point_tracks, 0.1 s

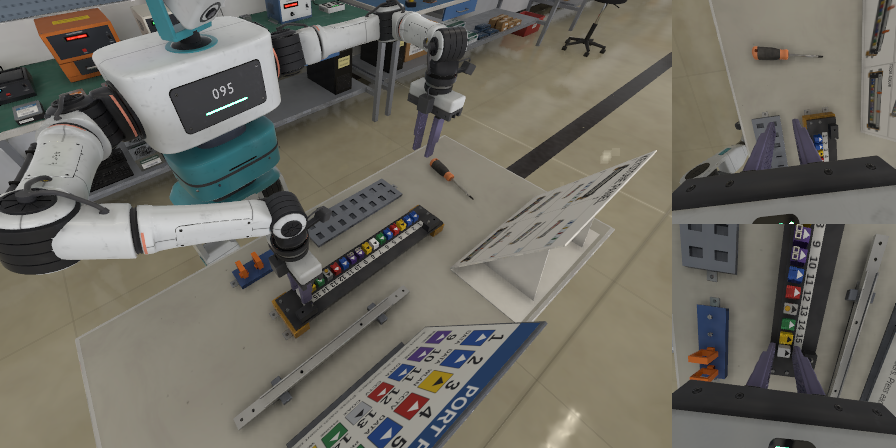R -80 153 687, 2 65 76, 61 60 -52, 32. L 239 -208 824, 2 65 76, 61 60 -52, 32. Base. Camera 679, -1 -65 -76
0: (294.0, 260.7, 0.596)
1: (294.2, 281.8, 0.700)
2: (306.6, 297.9, 0.673)
10: (432.2, 106.2, 0.733)
11: (429.4, 151.9, 0.811)
12: (415.0, 143.1, 0.838)
base: (0.000, 0.000, 0.000)

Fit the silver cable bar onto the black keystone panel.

0: (293.2, 255.3, 0.580)
1: (292.2, 276.2, 0.687)
2: (307.6, 295.6, 0.655)
